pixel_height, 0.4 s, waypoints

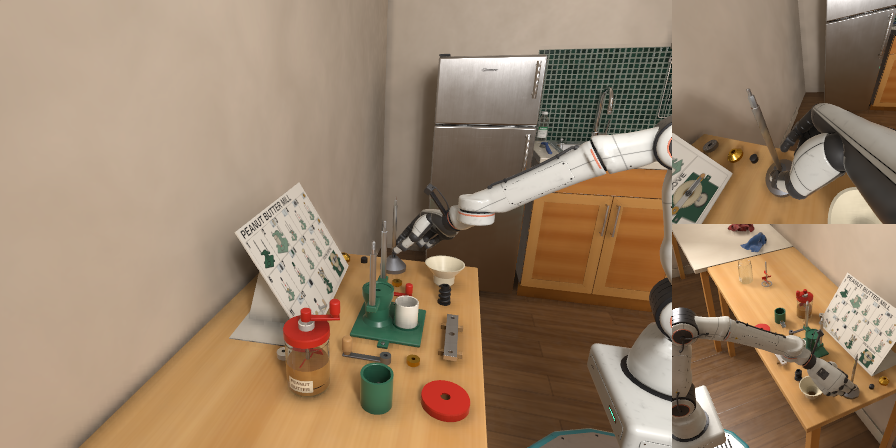R 184 488 1153, -69 71 16, 23 0 97, 22, tips 21 37 177, 21 98 179, 9 62 105, -14 57 94, -30 55 84. Base. Camera 568, 0 34 94, 100 1 0

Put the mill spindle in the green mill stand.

R395244078500500500499t500500500i500499500m500499500r500501499l501500499 B500500500
